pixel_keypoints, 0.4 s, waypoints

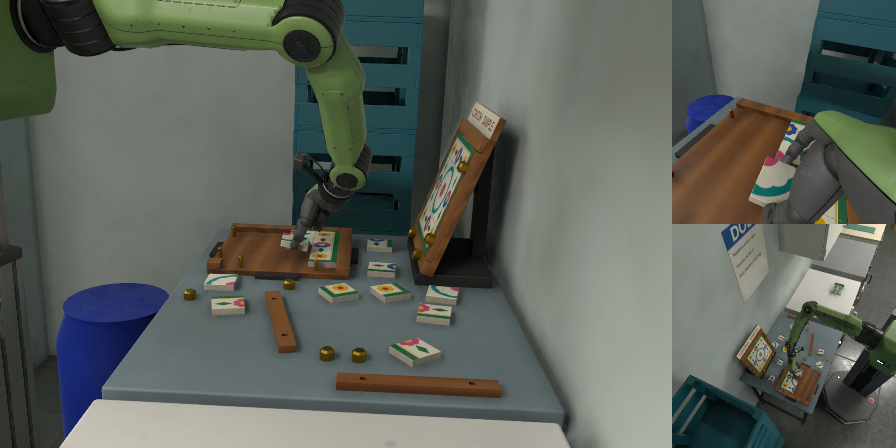R -76 27 1326, -46 85 26, 2 -28 96, 30, tips 15 15 124, 16 76 125, 7 45 63, -10 43 56. Base. Camera 1283, 3 -96 -27

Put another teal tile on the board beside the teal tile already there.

R480451500458540509461531498t502522496i502477495m500500500r500500500 B500500500
